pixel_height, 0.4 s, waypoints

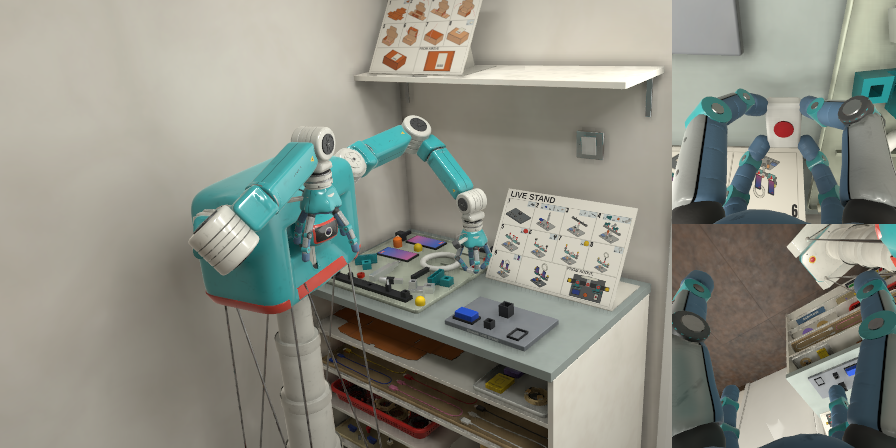R -78 508 1295, 0 100 0, 53 0 85, 126, tips 0 -73 123, 72 0 123, 0 72 123, -72 0 123. L 334 870 1892, 0 100 1, -100 0 -2, 37, tips 0 25 123, 26 0 122, 0 -25 123, -25 0 123. Base. Camera 961, -4 34 94, 99 11 0

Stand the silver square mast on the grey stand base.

R325242453 L491282099500501500485t500487495i481500492m500519492r519500492 B500500500
